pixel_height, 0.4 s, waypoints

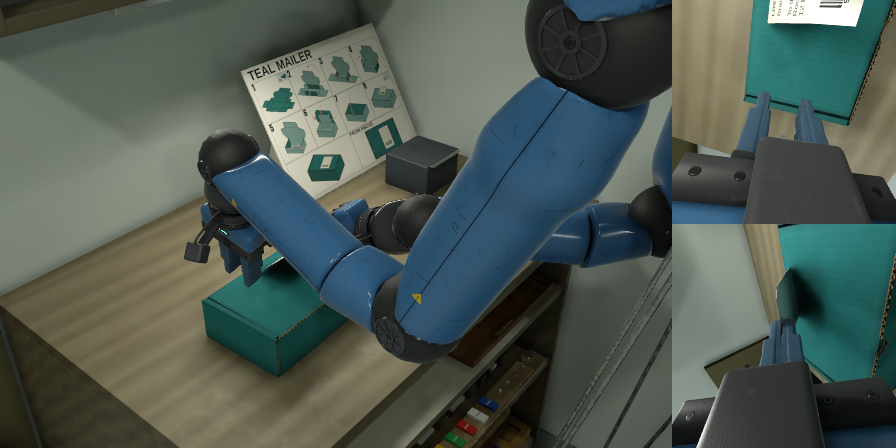R -41 628 947, -68 50 53, 39 86 -31, 0. L -143 624 878, -3 96 29, 77 21 -61, 28. Base. Camera 774, -1 53 85, 100 1 0

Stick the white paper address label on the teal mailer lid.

R320264112500500500499 L256259146500500501500 B500500500
